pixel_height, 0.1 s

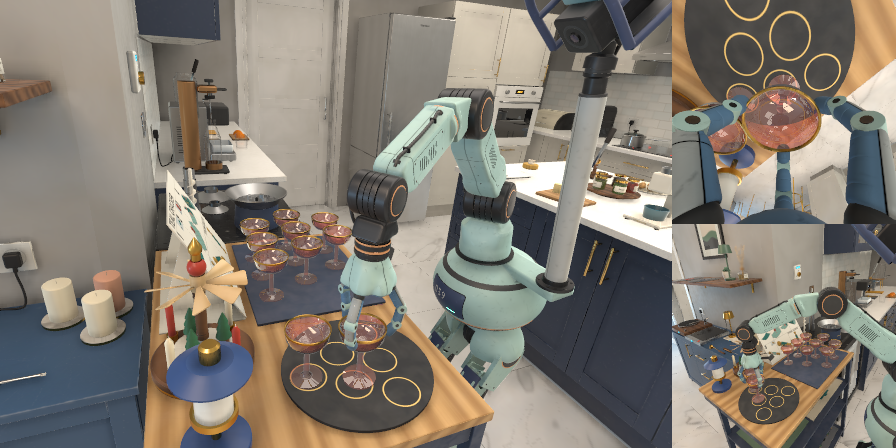R 75 440 581, 0 100 -1, 55 -1 -84, 79, tips 0 -51 147, 40 22 146, -39 22 147. Base. Camera 585, 2 38 92, 100 -6 0

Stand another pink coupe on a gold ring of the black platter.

R360330139500500500485t500507499i486495498m513494498
